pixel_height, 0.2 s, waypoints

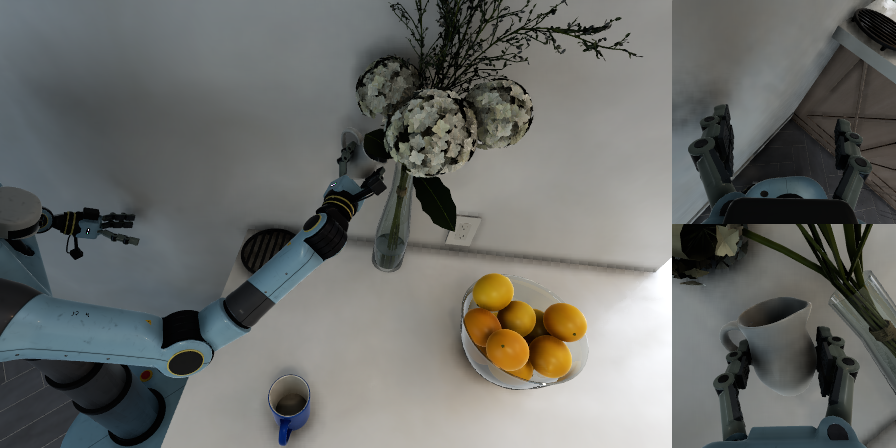R 77 471 658, 37 -9 93, 69 70 -21, 70. L -572 803 732, 77 54 34, 51 -21 -83, 104. Camera 819, 2 72 70, 100 -3 0

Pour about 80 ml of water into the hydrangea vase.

R363159348500500500485 L135230015
